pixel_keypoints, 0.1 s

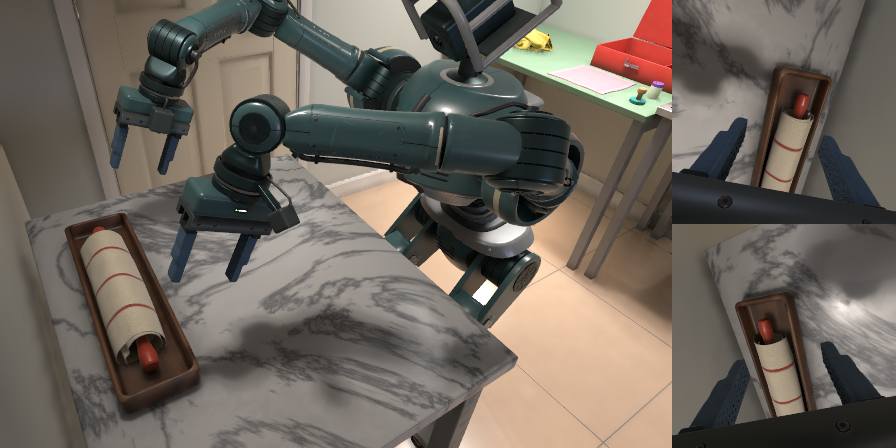R -336 -104 838, -40 84 37, 74 6 66, 70. L -168 60 633, -40 84 36, -74 -7 -67, 70. Base. Camera 595, 6 -80 -60

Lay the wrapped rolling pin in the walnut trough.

done
